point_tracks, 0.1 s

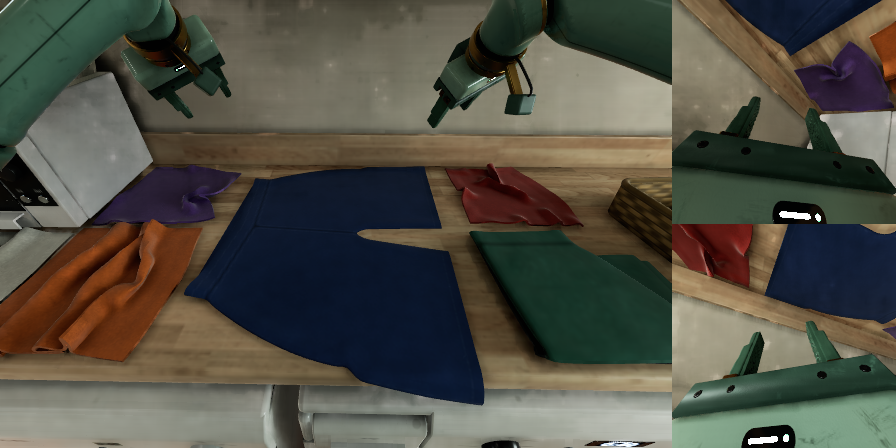R 205 -204 502, -3 20 98, -85 52 -13, 60. L -223 -213 476, -5 13 99, -83 54 -11, 64. Base. Head 0 40. Camera 1323, 0 -76 -64
0: (486.3, 57.5, 0.384)
1: (466.5, 99.4, 0.507)
2: (431.2, 120.0, 0.496)
10: (165.2, 44.2, 0.357)
11: (181.9, 110.1, 0.471)
12: (225.6, 86.0, 0.481)
base: (0.000, 0.000, 0.000)
head: (0.001, 0.699)

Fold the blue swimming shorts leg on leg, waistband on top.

0: (479.9, 78.5, 0.403)
1: (462.3, 114.0, 0.525)
2: (428.3, 134.2, 0.515)
10: (173.1, 66.2, 0.376)
11: (187.5, 125.8, 0.490)
12: (229.8, 102.7, 0.500)
